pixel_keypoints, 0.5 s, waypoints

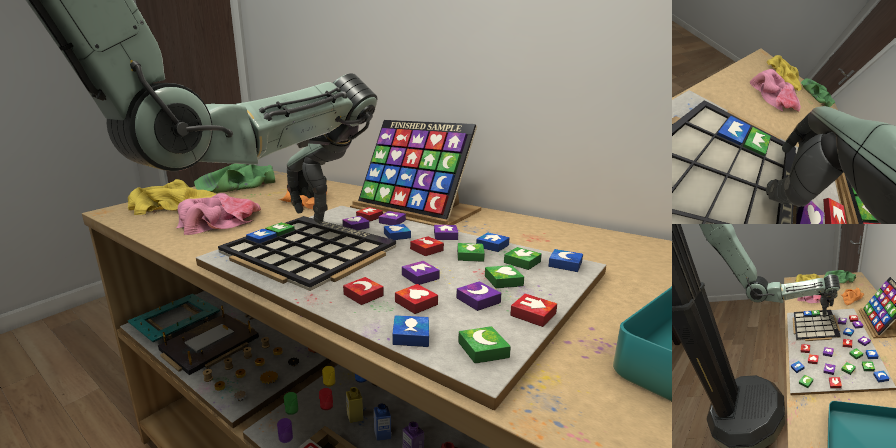R -58 -29 930, 1 93 36, -60 -28 75, 33, tips 19 20 149, 20 92 150, 8 52 89, -13 48 79. Base. Camera 348, -5 -94 -33

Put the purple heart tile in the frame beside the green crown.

R516388545525476534512466544t500500500i500501500m500500500r500500500 B500500500
